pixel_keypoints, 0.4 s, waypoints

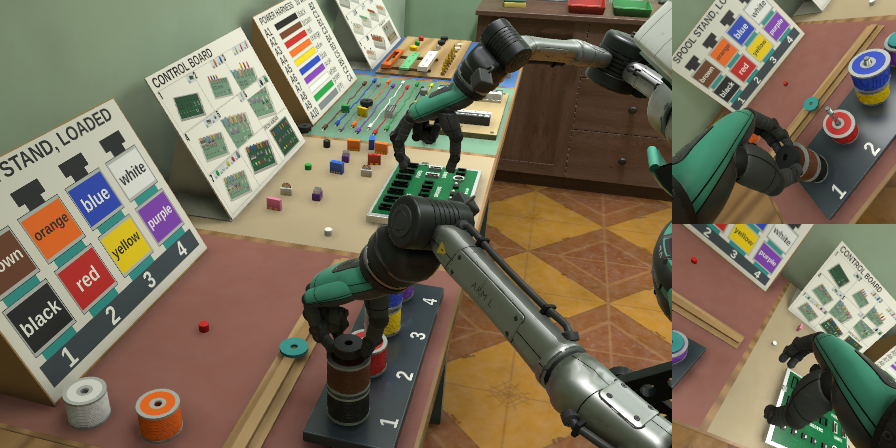R 149 -101 1175, 0 88 47, -95 -14 28, 61, tips 15 9 124, 23 85 125, 6 84 125, -10 40 66, -21 39 60. L 15 138 830, 0 89 46, 79 28 -54, 24, tips 22 -28 124, 23 -67 125, 5 -66 125, -10 -40 59, -21 -40 54. Base. Camera 1436, 0 -88 -47

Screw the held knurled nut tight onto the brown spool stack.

R594301500613411501568403500t500500500i500500500m500500500r500500499l501500499 L513541499515685501507665499t489479493i499513497m501508497r500499497l500498498 B500500500
